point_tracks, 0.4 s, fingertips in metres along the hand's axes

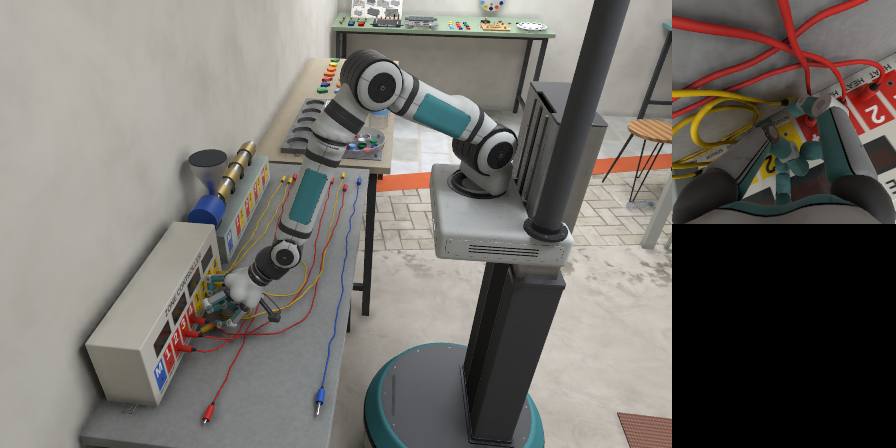R -286 216 1180, -70 63 32, -70 -54 -47, 38, tips 0 28 100, 21 -7 146, 16 22 107, -17 21 107, -21 -6 146. Base. Camera 872, 0 -83 -56
0: (248.0, 283.3, 1.142)
1: (225.4, 318.5, 1.194)
2: (205.6, 307.6, 1.166)
3 thumb: (0.000, 0.028, 0.100)
4 index: (0.021, -0.007, 0.146)
5 middle: (0.016, 0.022, 0.107)
6 ring: (-0.017, 0.021, 0.107)
7 little: (-0.021, -0.006, 0.146)
base: (0.000, 0.000, 0.000)

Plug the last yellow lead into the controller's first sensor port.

0: (246.1, 286.7, 1.155)
1: (224.0, 324.4, 1.199)
2: (204.1, 315.5, 1.166)
4 index: (0.022, -0.008, 0.146)
5 middle: (0.016, 0.021, 0.108)
6 ring: (-0.016, 0.022, 0.108)
